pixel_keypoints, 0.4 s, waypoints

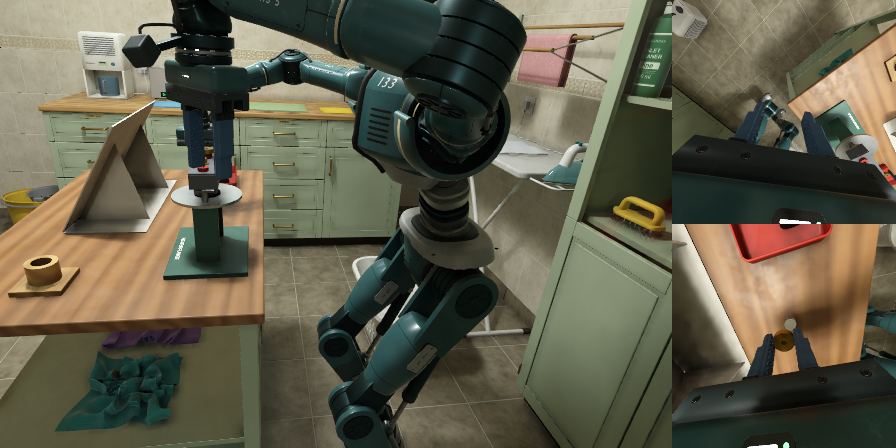R -386 -155 1194, -6 91 40, 98 -2 19, 27. L -163 -78 537, -7 92 40, -73 -32 60, 52. Base. Camera 469, 6 -91 -40

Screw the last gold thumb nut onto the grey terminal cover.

R359297364359372372368372368 L368260500 B500500500
